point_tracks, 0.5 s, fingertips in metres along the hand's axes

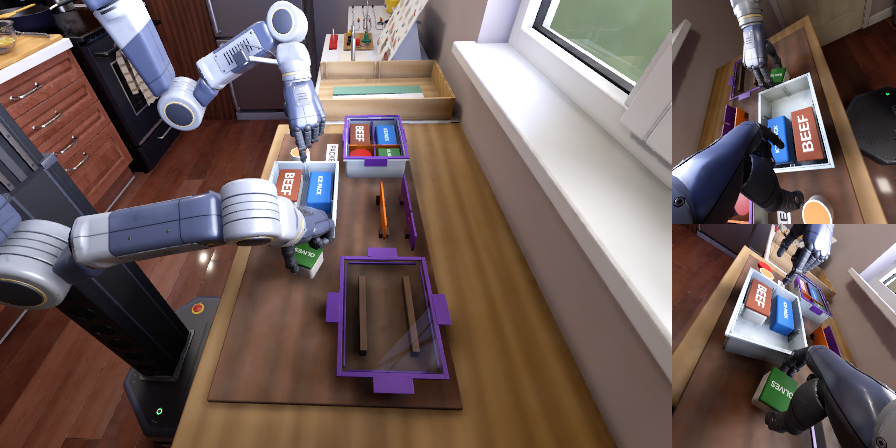R -59 54 596, 3 70 71, 42 -66 63, 59, tips 15 10 125, 24 84 125, 6 84 126, -10 40 66, -21 39 60. L -88 -185 734, -9 51 86, -34 -82 45, 46, tips 15 -5 124, 15 -88 125, 6 -44 74, -10 -40 66, -21 -39 59. Base. Camera 513, -3 -70 -71
0: (295.8, 204.2, 0.510)
1: (293.2, 267.3, 0.571)
2: (313.3, 237.1, 0.621)
3 thumb: (0.015, 0.010, 0.125)
4 index: (0.024, 0.084, 0.125)
5 middle: (0.006, 0.084, 0.126)
6 ring: (-0.010, 0.040, 0.066)
7 little: (-0.021, 0.039, 0.060)
10: (296.6, 99.8, 0.631)
11: (293.2, 133.6, 0.749)
12: (301.3, 153.7, 0.719)
13 thumb: (0.015, -0.005, 0.124)
14 index: (0.015, -0.088, 0.125)
15 middle: (0.006, -0.044, 0.074)
16 ring: (-0.010, -0.040, 0.066)
17 little: (-0.021, -0.039, 0.059)
base: (0.000, 0.000, 0.000)

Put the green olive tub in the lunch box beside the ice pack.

0: (295.9, 204.0, 0.510)
1: (296.0, 262.8, 0.578)
2: (310.9, 240.6, 0.614)
3 thumb: (0.015, 0.016, 0.124)
4 index: (0.024, 0.079, 0.125)
5 middle: (0.006, 0.079, 0.126)
7 little: (-0.022, 0.039, 0.059)
10: (305.2, 85.4, 0.669)
11: (289.7, 125.6, 0.771)
12: (304.7, 141.4, 0.744)
15 middle: (0.006, -0.043, 0.075)
16 ring: (-0.010, -0.040, 0.067)
17 little: (-0.021, -0.039, 0.060)
